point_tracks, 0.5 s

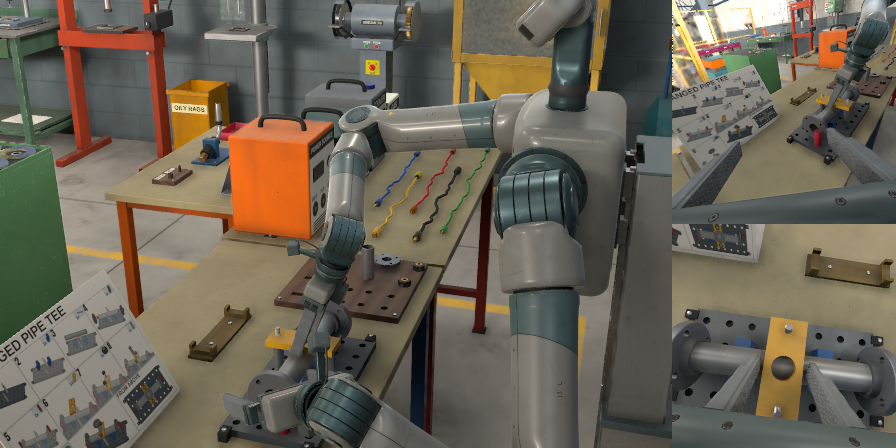R -66 237 1739, -31 83 47, 32 -37 87, 70. L -97 252 1286, -41 7 91, 89 -19 42, 128. Base. Camera 986, -1 -92 -38
0: (320.6, 292.3, 1.683)
1: (295.0, 349.3, 1.700)
2: (310.5, 328.0, 1.778)
10: (301.0, 398.2, 1.177)
11: (315.3, 376.0, 1.317)
12: (225.5, 402.1, 1.255)
base: (0.000, 0.000, 0.000)

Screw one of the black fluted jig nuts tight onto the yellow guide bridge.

0: (322.7, 270.0, 1.676)
1: (298.1, 328.2, 1.691)
2: (311.8, 307.3, 1.770)
10: (301.0, 398.2, 1.177)
11: (315.3, 376.1, 1.316)
12: (225.5, 402.1, 1.255)
